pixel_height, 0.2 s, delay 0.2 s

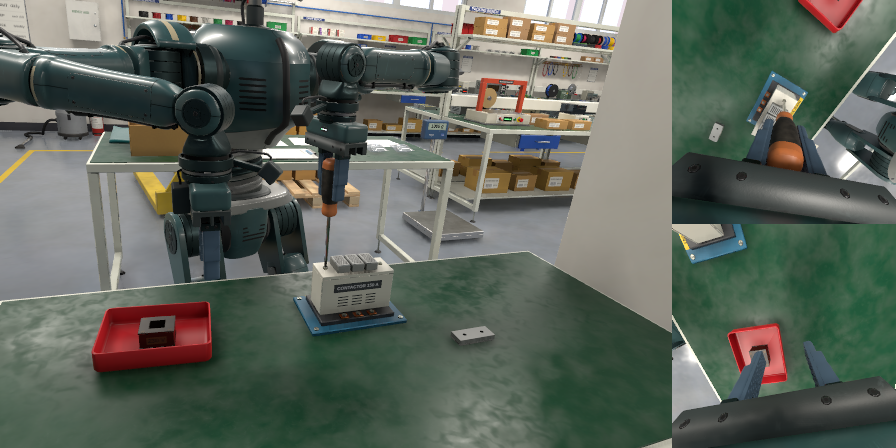R -157 287 582, 1 100 0, 35 0 -94, 52. L 9 221 754, 0 100 0, -61 0 79, 29. Base. Camera 470, 3 35 94, 100 -8 0

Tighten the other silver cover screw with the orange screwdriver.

R208260183500500500500 L331191247500611500472 B500500500
